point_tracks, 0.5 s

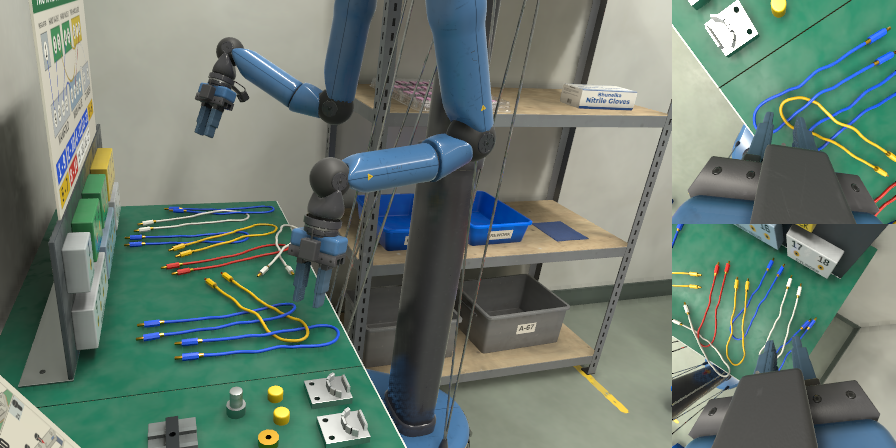R -350 -247 1469, -31 95 -1, -85 -27 46, 24. L -50 135 1018, -18 97 16, -90 -23 37, 30. Base. Camera 613, 7 -92 -39
0: (217.7, 87.5, 1.471)
1: (210.0, 131.8, 1.459)
2: (197.8, 128.7, 1.479)
10: (319.3, 233.4, 0.999)
11: (296.1, 292.5, 1.028)
12: (320.1, 300.0, 1.009)
base: (0.000, 0.000, 0.000)

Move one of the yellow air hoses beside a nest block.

0: (217.6, 87.6, 1.470)
1: (209.9, 131.8, 1.459)
2: (197.7, 128.7, 1.479)
10: (315.1, 265.9, 1.018)
11: (296.6, 325.1, 1.041)
12: (315.2, 329.9, 1.031)
